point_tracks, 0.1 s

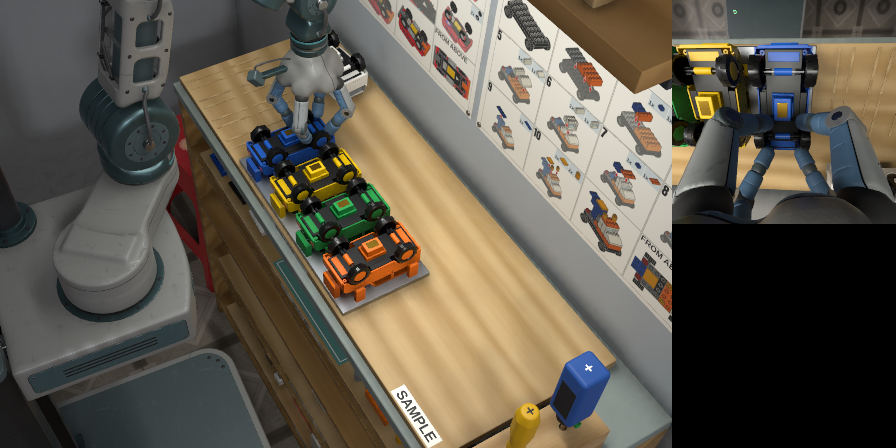R -42 -174 1477, 0 67 75, 27 -72 64, 47, tips 0 -32 156, 34 0 157, 0 34 157, -32 0 156. Base. Camera 1135, 0 -63 -78
0: (308.8, 65.7, 1.387)
1: (304.9, 134.6, 1.455)
2: (316.1, 109.4, 1.498)
3: (0.000, -0.032, 0.156)
4: (0.034, 0.000, 0.157)
5: (0.000, 0.034, 0.157)
6: (-0.032, 0.000, 0.156)
base: (0.000, 0.000, 0.000)

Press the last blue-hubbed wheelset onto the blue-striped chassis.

0: (309.2, 73.7, 1.401)
1: (306.3, 138.8, 1.473)
2: (315.0, 119.2, 1.507)
3: (0.000, -0.030, 0.155)
4: (0.029, 0.000, 0.155)
5: (0.000, 0.029, 0.155)
6: (-0.029, 0.000, 0.155)
